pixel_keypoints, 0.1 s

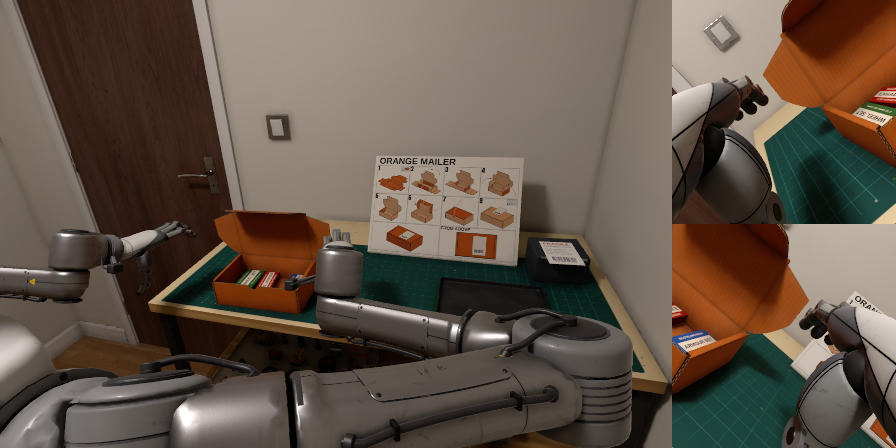R -2 126 848, 6 65 76, -3 -76 65, 104, tips 6 -39 115, 25 143 112, 7 142 112, -11 143 109. L -410 107 957, 27 66 70, -42 74 -53, 104, tips 6 39 115, 25 -142 112, 7 -143 112, -11 -143 108. Base. Camera 1419, -7 -91 -41

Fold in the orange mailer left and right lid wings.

R500525564505603563502541553t500499499i500500500m500500500r500500500 L324509556335580553365526549t500500501r500501501 B500500500
